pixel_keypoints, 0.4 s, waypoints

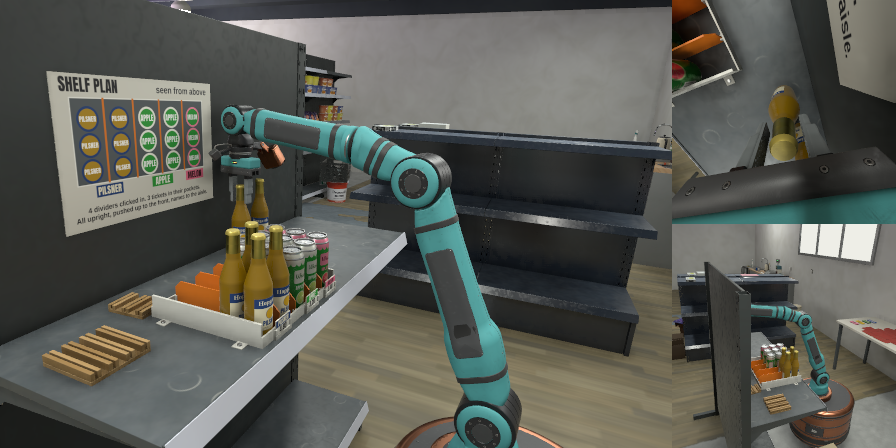R -279 -76 1319, -4 97 26, -86 -17 48, 42. Base. Camera 460, 4 -96 -26

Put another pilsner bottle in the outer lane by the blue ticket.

R404400500410462505400460496 B500500500
